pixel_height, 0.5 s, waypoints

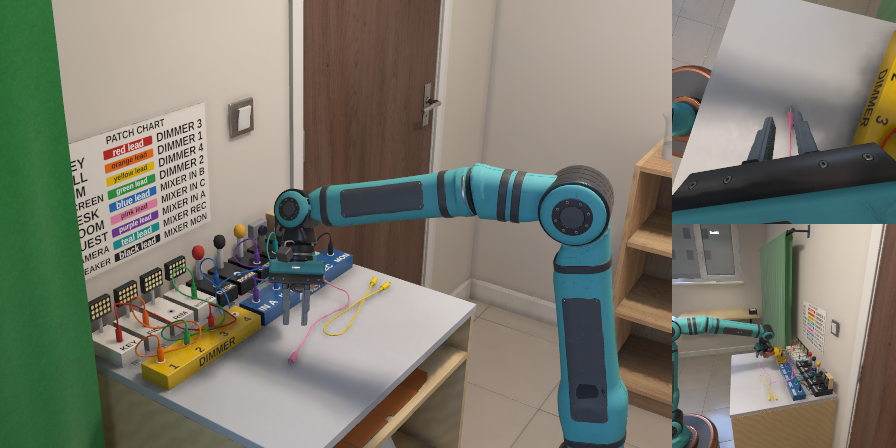R -69 852 1402, -2 90 -44, -100 0 6, 26. Camera 949, 1 41 91, 100 -2 0

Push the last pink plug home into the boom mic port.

R293351017483529503500
